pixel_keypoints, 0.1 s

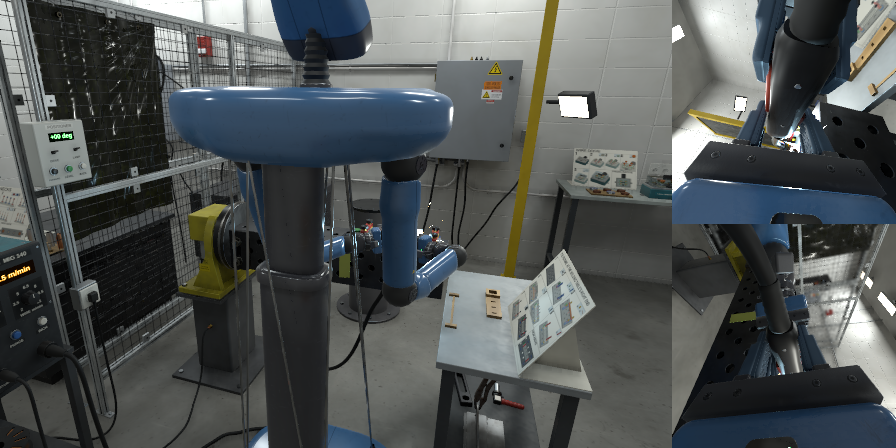R 237 74 1507, -74 -15 65, -6 -95 -29, 39. L 263 53 1573, 99 -10 7, 7 95 29, 46. Base. Camera 791, 1 -95 -31

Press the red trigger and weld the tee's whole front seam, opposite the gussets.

R591536500562536498562518500 L536524500566529499567509501 B500500500
